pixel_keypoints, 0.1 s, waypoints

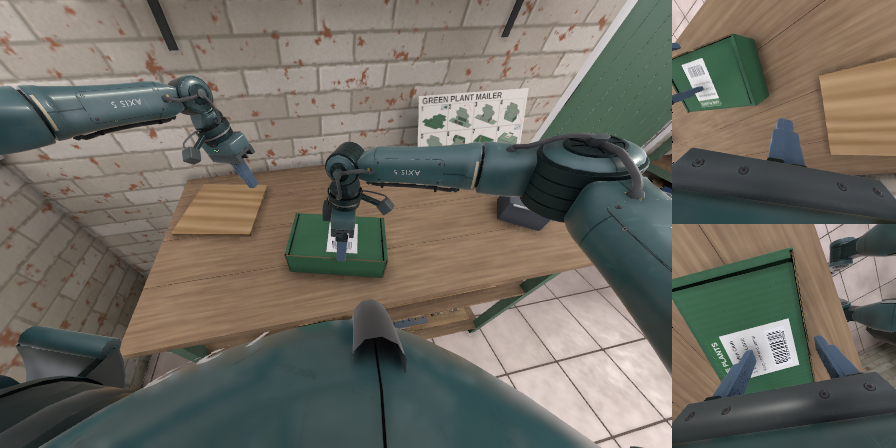R 16 42 545, -1 72 69, -8 69 -72, 82. L -215 -107 571, 30 65 70, -83 -18 52, 0. Base. Head 8 48. Camera 533, 0 -67 -74

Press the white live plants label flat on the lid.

R507464493507501494504547493 L385372501413436501418437501 B500500500
